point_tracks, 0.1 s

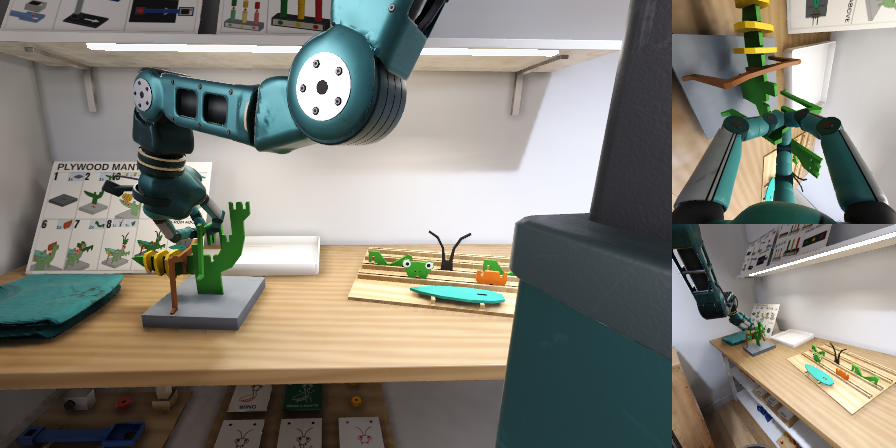R -244 8 593, 5 52 85, 53 -74 42, 2, tips 0 -7 150, 6 3 150, -12 7 152. Base. Camera 1073, 0 -97 -24
0: (168.7, 186.9, 0.491)
1: (196.7, 231.8, 0.589)
2: (205.0, 223.0, 0.598)
3: (0.000, -0.007, 0.150)
4: (0.006, 0.003, 0.150)
5: (-0.012, 0.007, 0.152)
base: (0.000, 0.000, 0.000)

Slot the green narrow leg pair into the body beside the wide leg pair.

0: (171.8, 197.3, 0.494)
1: (198.1, 240.8, 0.591)
2: (206.8, 231.5, 0.601)
3: (0.000, 0.005, 0.144)
4: (-0.012, -0.007, 0.138)
5: (0.008, -0.005, 0.139)
